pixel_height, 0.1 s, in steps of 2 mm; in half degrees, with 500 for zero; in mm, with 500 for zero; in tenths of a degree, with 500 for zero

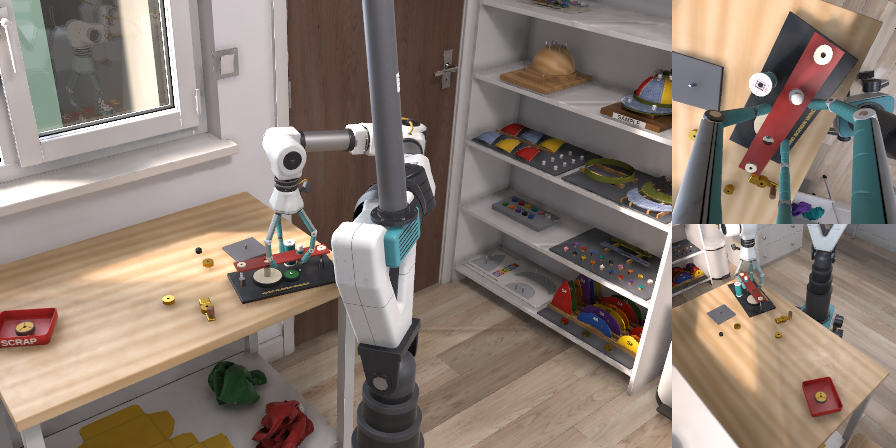R -120 1000 1629, -3 100 4, 40 5 -92, 68, tips 0 -29 201, 39 25 199, -39 25 200. Base. Camera 1854, 0 49 87, 100 -1 0

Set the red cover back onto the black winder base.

R285256425500500500485t500506499i499496500m501496500 B500500500
